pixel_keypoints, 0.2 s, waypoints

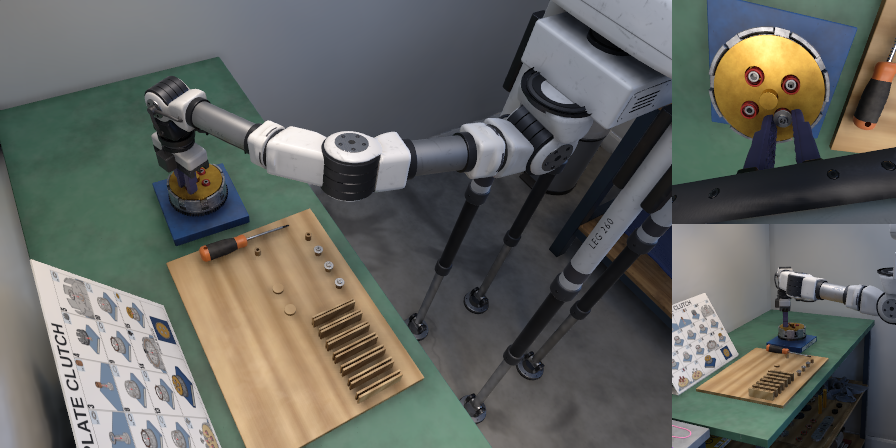R -315 -84 1101, -8 62 78, 77 53 -35, 19. Base. Camera 933, 7 -62 -78

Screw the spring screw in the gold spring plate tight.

R343376500348426507355451494 B500500500
